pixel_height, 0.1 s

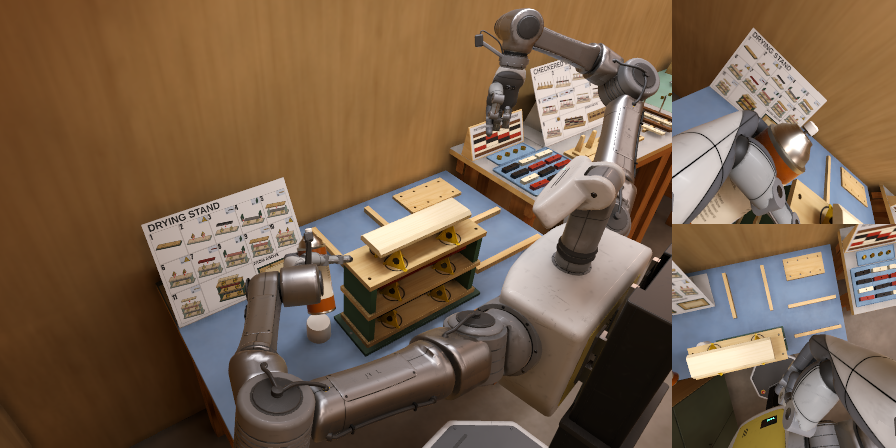R 356 560 1056, -26 57 -78, 13 82 55, 0, tips 22 47 87, 18 52 135, 7 47 81, -11 44 71. L -38 792 884, 58 37 72, 80 -40 -44, 64, tips 7 25 127, 21 -53 122, 4 -58 120, -13 -58 120. Base. Camera 1085, 0 62 78, 100 1 0

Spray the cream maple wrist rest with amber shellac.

R490130525t500500501i500500500r500500500 L321254296498501499485t500500500i501509494m501507495r502507494 B500500500
